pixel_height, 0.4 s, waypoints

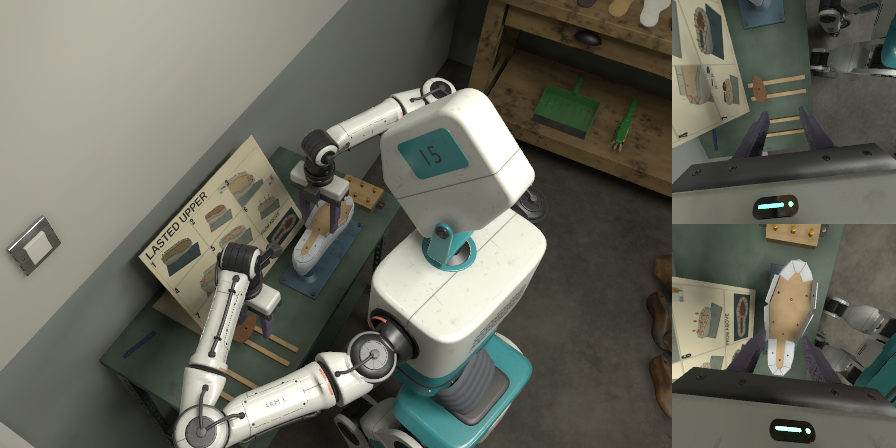R -26 1199 885, -1 100 0, 87 0 -50, 67. L -162 1192 600, 0 100 1, 87 0 -50, 56. Base. Camera 1359, 1 81 59, 100 -1 0

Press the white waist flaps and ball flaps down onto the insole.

R330207157500500500539 L254324167
